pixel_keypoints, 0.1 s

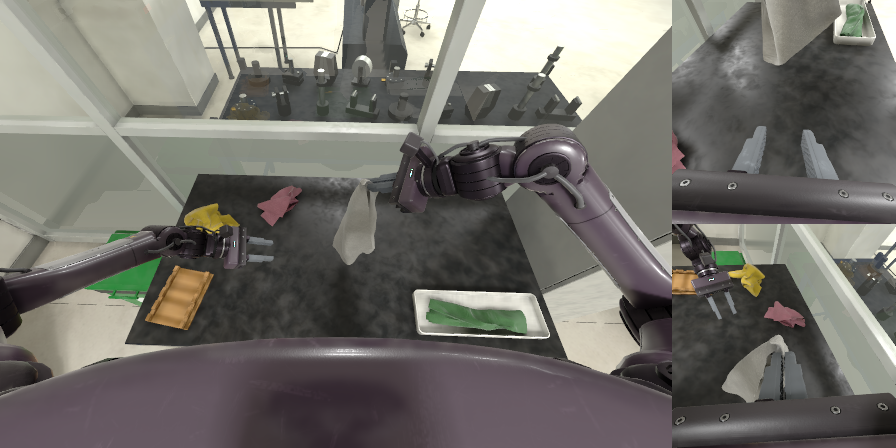R 83 -83 536, -61 -3 79, 32 -92 21, 2. L -204 81 764, 81 15 57, 13 90 -41, 39. Base. Head 0 58. Camera 1623, 0 -53 -85

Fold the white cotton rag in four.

R586429502537441513540431508 L391533500 B500500500
